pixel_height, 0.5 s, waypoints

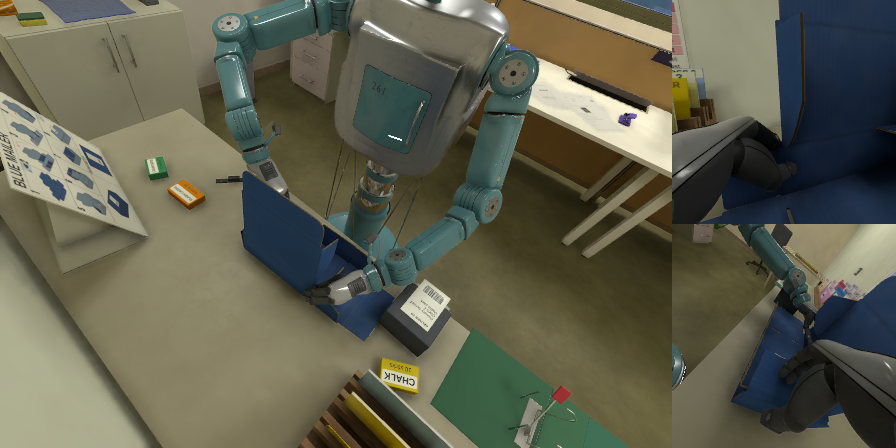R -69 632 569, 1 100 9, 61 6 -79, 51, tips 15 14 125, 21 80 126, 4 80 125. L 41 683 343, -71 68 18, 53 35 77, 0, tips 18 -44 122, 22 -56 124, 9 -54 123. Base. Camera 728, 11 77 63, 99 -15 0

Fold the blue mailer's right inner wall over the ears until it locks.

R272205094489465500497t500501499i500500499m500500500 L310291037500500499500t501475487i497527485m496514491 B500500500
